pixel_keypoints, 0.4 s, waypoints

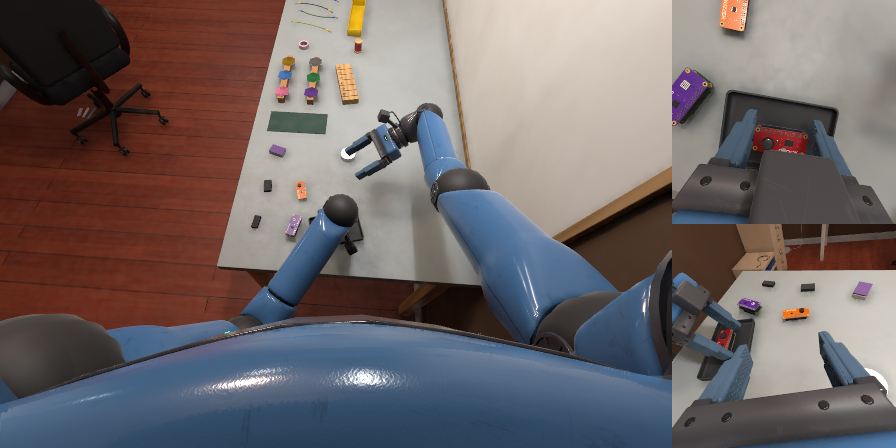R 56 -176 846, -83 45 33, -30 -86 42, 80. L -3 -13 853, -6 6 100, 98 -19 7, 64. Camera 1585, 0 -43 -90

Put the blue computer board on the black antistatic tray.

L501489516509492513487498514
